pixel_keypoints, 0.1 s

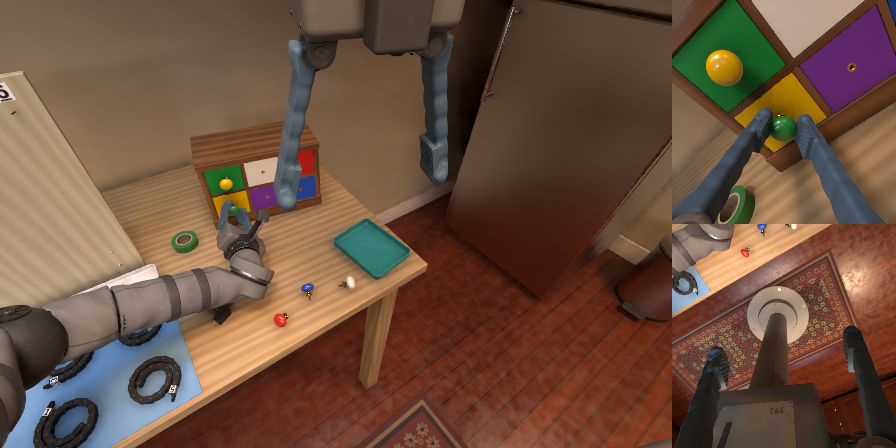R 24 -42 293, 0 71 70, 96 -19 19, 124. L -258 -33 834, -35 -55 75, 66 42 62, 25. Camera 1430, 0 -71 -70

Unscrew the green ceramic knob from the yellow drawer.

R537201500 L404521501405478492390478508
